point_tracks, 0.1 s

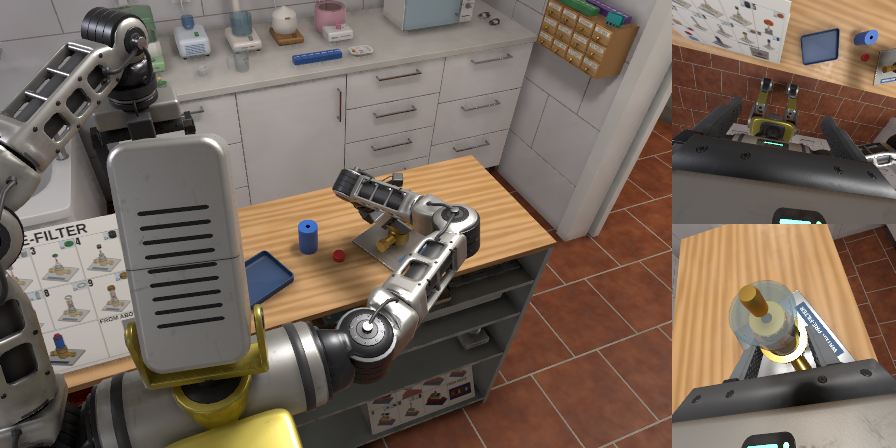R 160 -9 1256, 63 37 68, 36 64 -68, 58. L -277 -83 768, -1 73 69, 94 -23 26, 110. Base. Camera 931, 1 -73 -68
0: (370.9, 200.3, 1.174)
1: (391.8, 209.9, 1.283)
2: (405.5, 229.7, 1.230)
10: (133.7, 98.7, 0.685)
11: (197.3, 160.4, 0.785)
12: (110.0, 177.7, 0.751)
base: (0.000, 0.000, 0.000)

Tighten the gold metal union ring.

0: (368.6, 192.6, 1.195)
1: (397.4, 209.7, 1.283)
2: (400.7, 229.2, 1.231)
10: (133.9, 98.8, 0.685)
11: (197.5, 160.5, 0.784)
12: (110.3, 177.8, 0.751)
